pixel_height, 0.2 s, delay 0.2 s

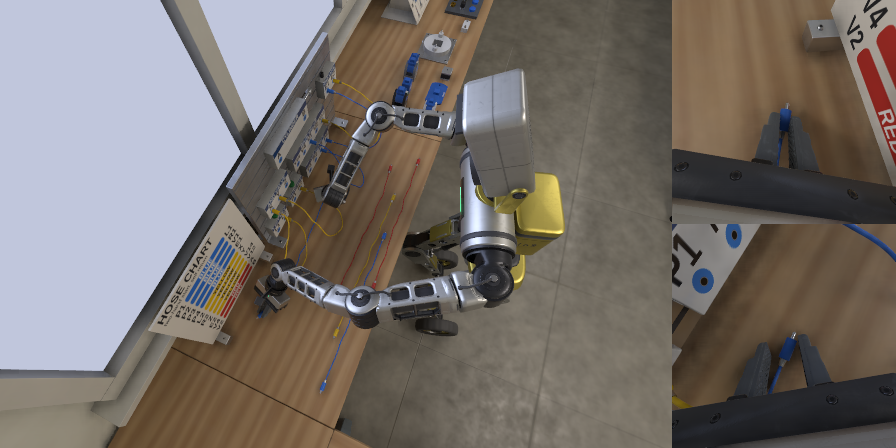R -100 1137 662, -15 77 62, 97 0 24, 33. L -309 1123 190, -46 76 -46, -70 0 71, 12. Base. Camera 1155, -5 91 41, 100 6 0

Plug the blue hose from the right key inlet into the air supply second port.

R327187015500500500500 L262311033500500500489
